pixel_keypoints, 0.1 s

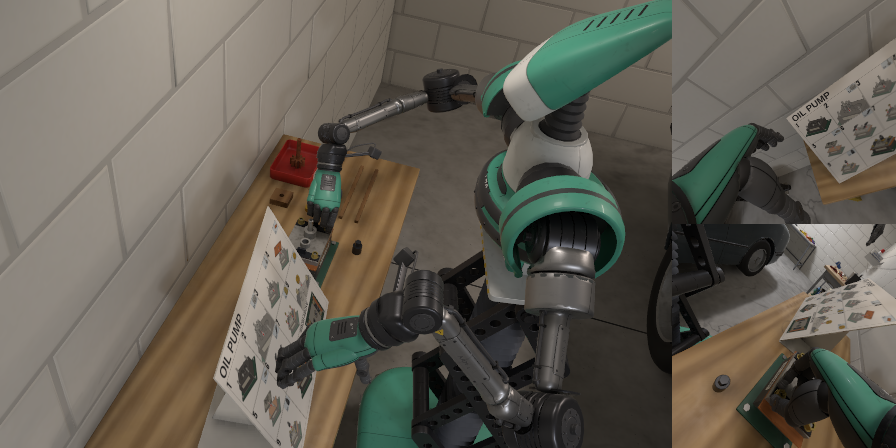R -19 4 1560, -11 74 66, -7 66 -75, 2, tips 20 35 124, 16 61 125, 6 44 67, -10 41 59, -22 41 54. L -15 215 942, -11 74 67, 99 14 0, 96, tips 15 12 123, 21 -106 124, 4 -106 125, -13 -107 122, -28 -104 102. Base. Camera 1132, 11 -74 -67

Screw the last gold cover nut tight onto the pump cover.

R496443500491494502490506498t499499499i500499500m500500500r500501500l501500500 L497640500527726500449710500 B500500500
